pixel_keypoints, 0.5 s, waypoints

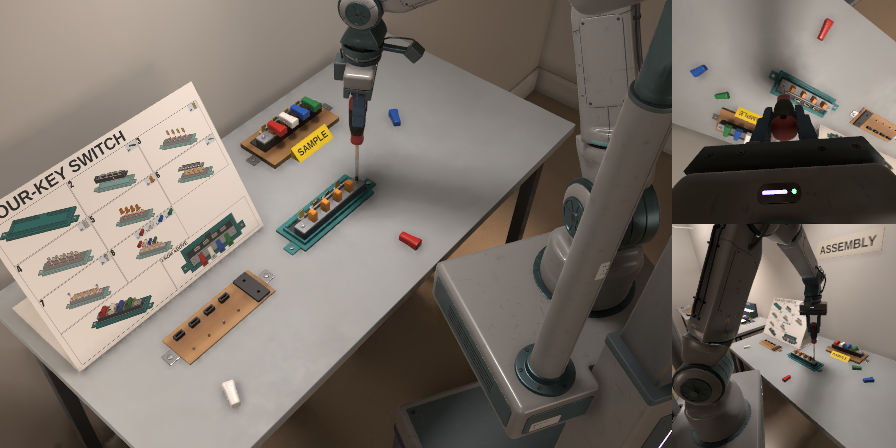R 42 -197 1344, -1 67 74, -15 74 -66, 31. Base. Camera 1076, 1 -67 -75

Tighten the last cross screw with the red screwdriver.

R525248501521321499525344503 B500500500
